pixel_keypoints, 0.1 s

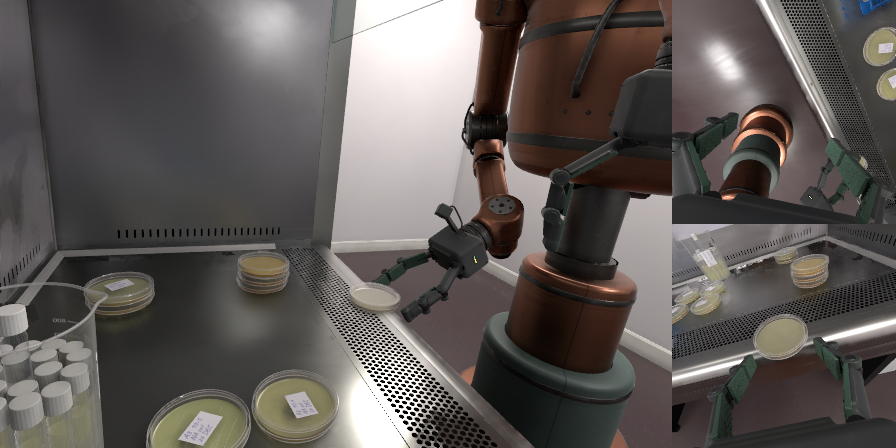R 107 134 678, -82 54 -17, -38 -28 88, 99. L 303 41 379, -10 96 27, -92 -20 35, 138. Camera 1084, 10 -96 -27

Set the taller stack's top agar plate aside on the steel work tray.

R607552500576632495540585504 L832382500
